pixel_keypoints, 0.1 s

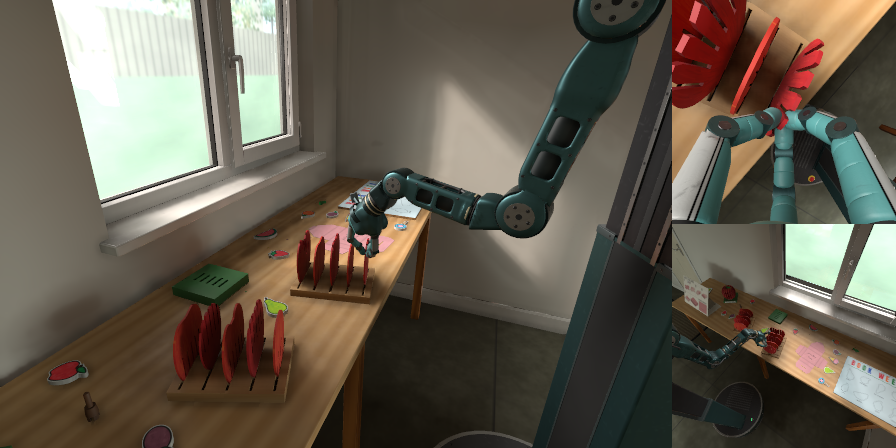R 86 73 1021, 4 74 67, 99 8 -15, 1, tips 0 -11 153, 7 4 150, -7 4 150. Base. Camera 1353, 1 -92 -38

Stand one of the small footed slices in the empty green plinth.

R531475490525526492536527490t500522487i483488487m517488487
